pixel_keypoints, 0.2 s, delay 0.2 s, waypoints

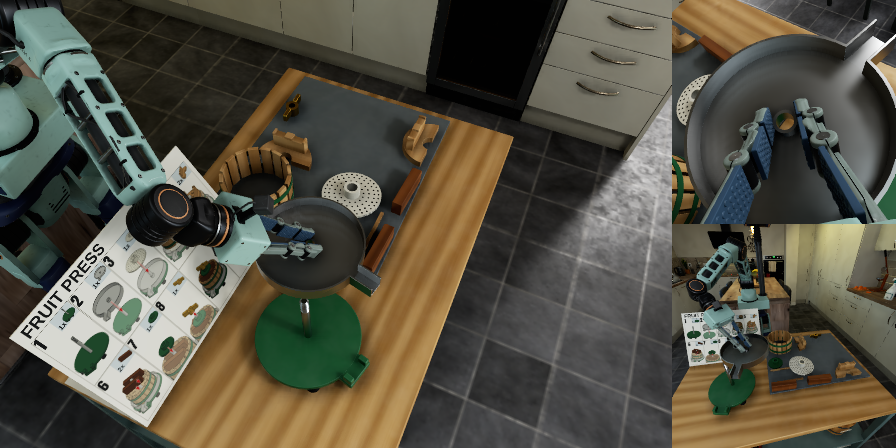R -53 31 905, 65 15 74, 41 76 -51, 24. Base. Camera 1867, 0 -57 -82

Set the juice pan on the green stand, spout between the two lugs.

R401580442457583439462598451
